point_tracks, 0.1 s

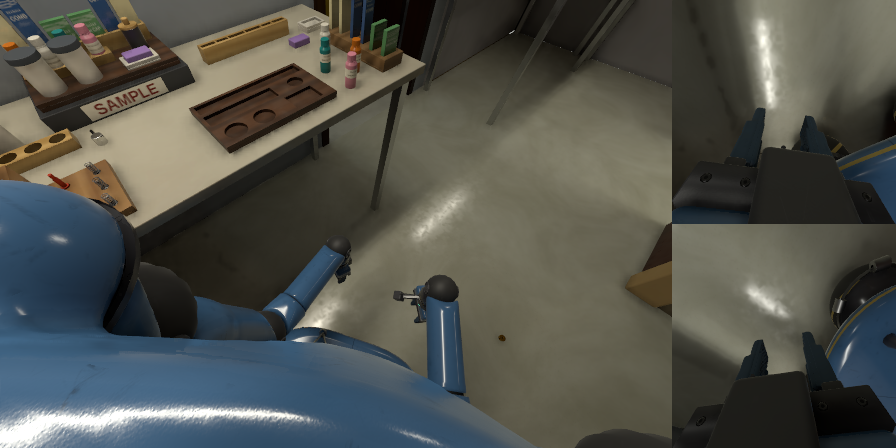R 263 283 833, 0 53 85, 4 85 -53, 44. L 8 187 967, 0 53 85, 46 75 -47, 44. Base. Head 18 58. Camera 1228, 0 -53 -85
0: (427.8, 300.4, 0.731)
1: (414.5, 300.7, 0.850)
2: (418.7, 321.1, 0.816)
10: (337.3, 260.0, 0.865)
11: (341.1, 280.4, 0.952)
12: (333.1, 265.8, 0.982)
base: (0.000, 0.000, 0.000)
head: (0.310, 1.017)

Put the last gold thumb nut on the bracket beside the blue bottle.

0: (427.6, 300.3, 0.731)
1: (414.4, 300.7, 0.850)
2: (418.6, 321.0, 0.816)
10: (337.2, 260.0, 0.865)
11: (341.0, 280.4, 0.952)
12: (333.1, 265.8, 0.982)
base: (0.007, -0.017, -0.068)
head: (0.308, 1.017)
